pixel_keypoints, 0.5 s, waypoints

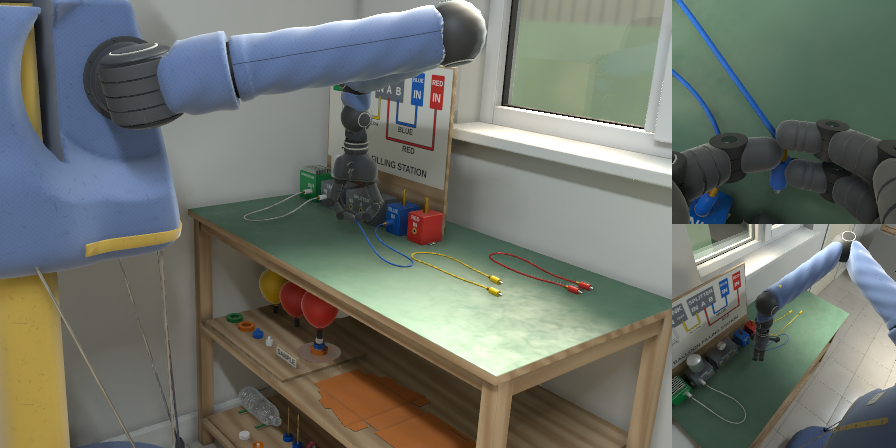R 47 -10 1842, -1 94 34, -93 -14 35, 0, tips 0 -13 159, 15 4 159, -15 12 160. Base. Camera 571, 4 -96 -29

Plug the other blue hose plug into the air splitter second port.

R511419543515485538511483543t500516490i500492495m500485493 B500500500
